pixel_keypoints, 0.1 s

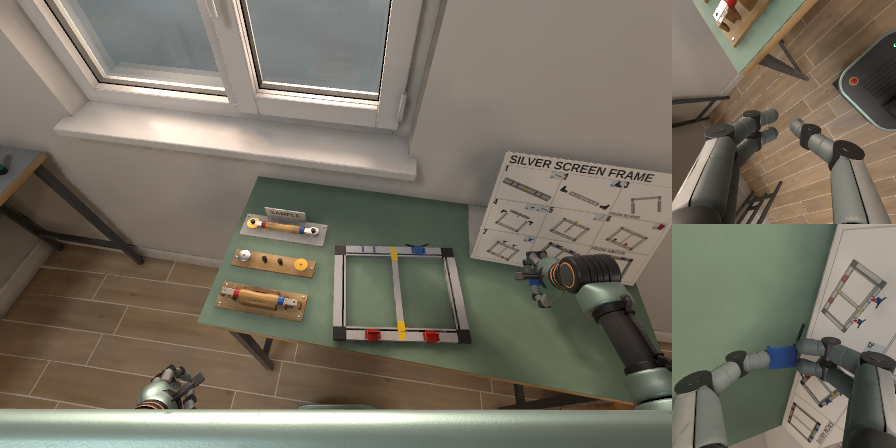R 496 141 809, 16 21 96, -2 -98 22, 26, tips 0 -23 129, 12 20 130, -12 20 130. L -297 322 626, -12 18 98, 61 79 -7, 12, tips 0 15 146, 12 -14 146, -12 -14 146. Base. Head 0 56. Camera 801, 0 -56 -83

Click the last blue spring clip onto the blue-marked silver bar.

R707585490688588497685570489t500505498i500494498m500495498 L323779500353753500344733500t500499500i500500500m500500500 B500500500
